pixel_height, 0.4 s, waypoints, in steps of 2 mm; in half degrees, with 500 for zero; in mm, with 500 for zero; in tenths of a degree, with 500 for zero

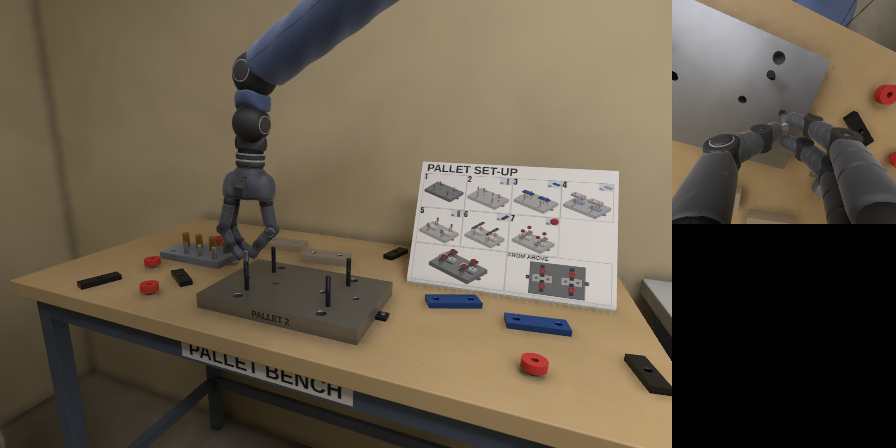R -187 286 842, -7 100 -3, -99 -6 11, 0, tips 0 -13 176, 15 13 178, -15 4 175. Base. Camera 1239, 0 26 97, 100 -1 0

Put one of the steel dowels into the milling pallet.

R247250474500500500500t500506498i500490496m500500500 B500500500
